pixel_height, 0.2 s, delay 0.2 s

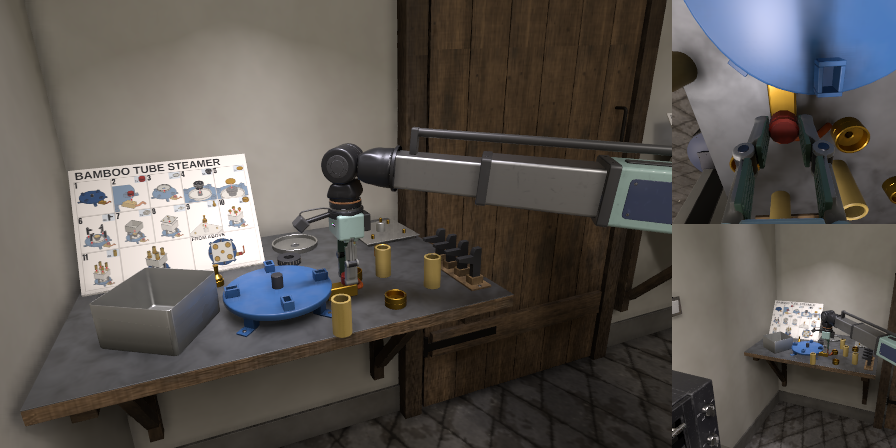R 6 370 803, -1 100 0, -31 0 95, 29. Base. Camera 430, -2 31 95, 100 5 0

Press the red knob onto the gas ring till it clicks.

R347279044500500499490 B500500500
